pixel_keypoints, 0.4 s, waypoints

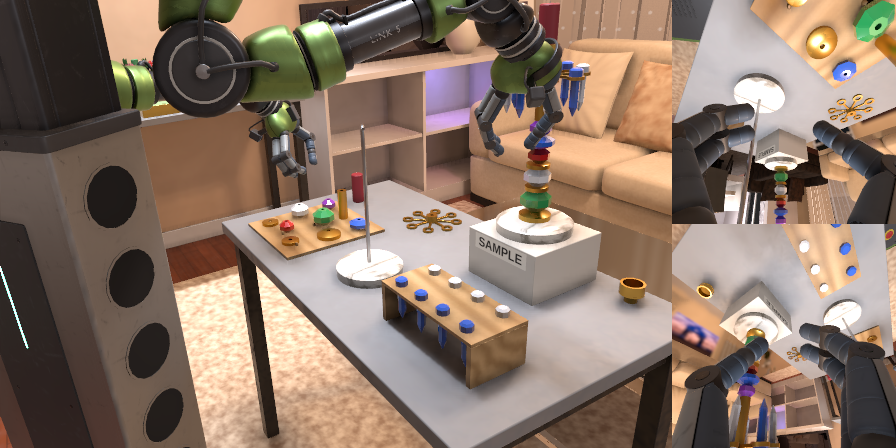R 261 -122 814, 8 74 67, -100 6 5, 31, tips 0 -24 146, 12 24 147, -12 24 147. L -62 -119 1194, 46 86 21, 41 -42 81, 53, tips 0 36 133, 12 -35 134, -12 -35 134. Base. Camera 538, -7 -92 -39

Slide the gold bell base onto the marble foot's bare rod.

R691262496694375497662377497t500500500i500500500m500500500 L445342498480407500462426495t500500500i500500500m500500500 B568539451
